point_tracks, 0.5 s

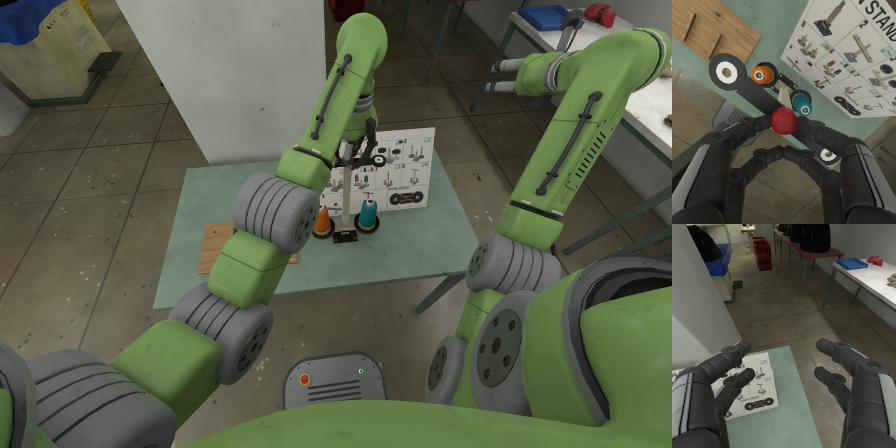R 392 -319 568, 8 -44 90, 100 7 -5, 71, tips 19 -43 146, 18 44 146, -18 44 147, -18 -44 147. L 43 -158 638, 1 53 85, 73 -58 36, 23, tips 18 19 146, 18 -20 146, -18 -6 142, -18 6 142. Base. Camera 842, 0 -53 -85
0: (549.3, 73.9, 0.460)
1: (491.8, 77.4, 0.570)
2: (534.5, 79.2, 0.565)
3: (0.019, -0.043, 0.146)
4: (0.018, 0.044, 0.146)
5: (-0.018, 0.044, 0.147)
6: (-0.018, -0.044, 0.147)
10: (355.2, 116.4, 0.536)
11: (358.4, 154.8, 0.645)
12: (346.0, 163.4, 0.630)
13: (0.018, 0.019, 0.146)
14: (0.018, -0.020, 0.146)
15: (-0.018, -0.006, 0.142)
16: (-0.018, 0.006, 0.142)
base: (0.000, 0.000, 0.000)

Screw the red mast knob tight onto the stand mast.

0: (549.3, 73.8, 0.460)
1: (491.9, 77.3, 0.570)
2: (534.6, 79.0, 0.565)
10: (351.5, 117.3, 0.534)
11: (354.4, 159.3, 0.637)
12: (343.4, 161.0, 0.634)
13: (0.018, 0.003, 0.140)
14: (0.019, 0.003, 0.137)
15: (-0.018, 0.002, 0.138)
16: (-0.018, -0.002, 0.138)
